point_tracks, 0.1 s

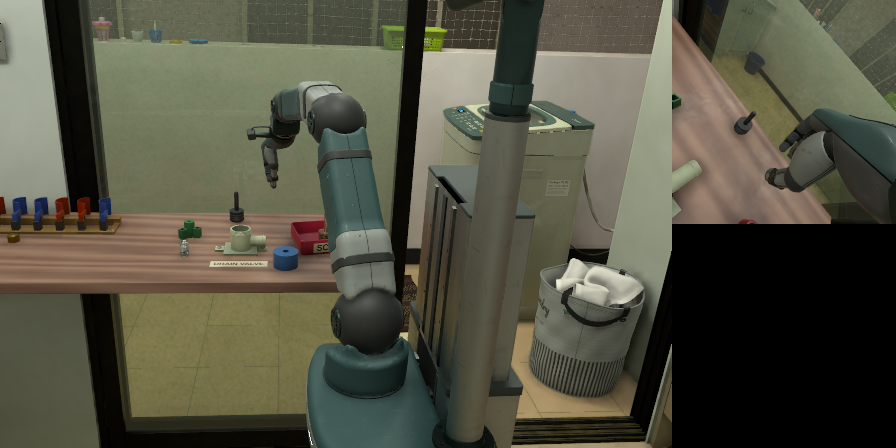R -163 -111 1585, -3 93 36, -30 -35 89, 18, tips 15 23 124, 15 70 125, 6 43 74. Base. Camera 622, 4 -93 -37
0: (270.2, 132.1, 1.542)
1: (272.0, 181.1, 1.568)
2: (268.8, 176.7, 1.602)
3: (0.015, 0.023, 0.124)
4: (0.015, 0.070, 0.125)
5: (0.006, 0.043, 0.074)
base: (0.000, 0.000, 0.000)

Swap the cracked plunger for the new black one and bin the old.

0: (253.0, 130.8, 1.566)
1: (255.2, 179.0, 1.594)
2: (251.7, 174.5, 1.627)
